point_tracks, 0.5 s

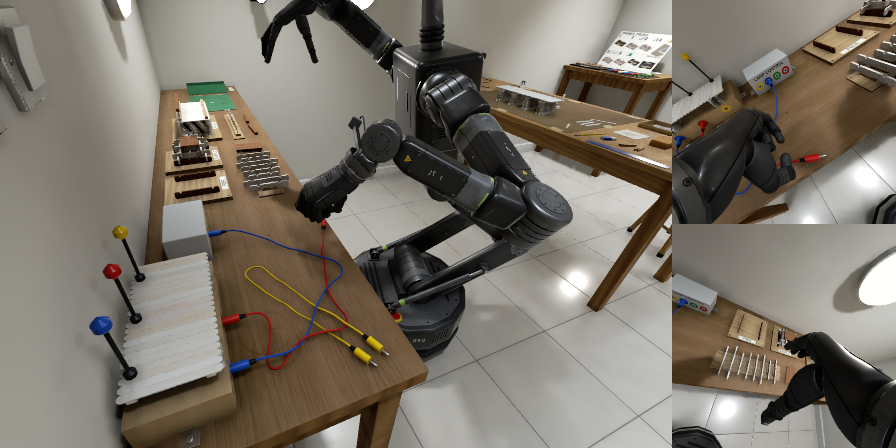R -113 -417 821, -2 82 57, -100 3 -8, 96, tips 15 -12 123, 21 106 124, 4 106 125, -13 107 122, -28 104 102. L -34 -18 721, -7 66 75, 97 -14 21, 8, tips 17 -31 106, 18 -64 108, 6 -44 74, -10 -40 66, -21 -39 60. Base. Camera 450, 2 -82 -57
0: (287.1, -0.8, 0.753)
1: (313.3, 57.2, 0.826)
2: (266.8, 56.8, 0.817)
3: (0.015, -0.012, 0.123)
4: (0.021, 0.106, 0.124)
5: (0.004, 0.106, 0.125)
6: (-0.013, 0.107, 0.122)
7: (-0.028, 0.104, 0.102)
10: (321.3, 172.5, 0.632)
11: (325.6, 213.8, 0.724)
12: (313.3, 215.5, 0.719)
13: (0.017, -0.031, 0.106)
14: (0.018, -0.064, 0.108)
15: (0.006, -0.044, 0.074)
16: (-0.010, -0.040, 0.066)
17: (-0.021, -0.039, 0.060)
base: (0.000, 0.000, 0.000)

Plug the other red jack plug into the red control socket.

0: (287.1, -0.8, 0.753)
1: (313.2, 57.3, 0.826)
2: (266.7, 56.8, 0.817)
10: (322.1, 175.9, 0.659)
11: (329.0, 217.1, 0.748)
12: (316.9, 216.6, 0.748)
14: (0.017, -0.064, 0.108)
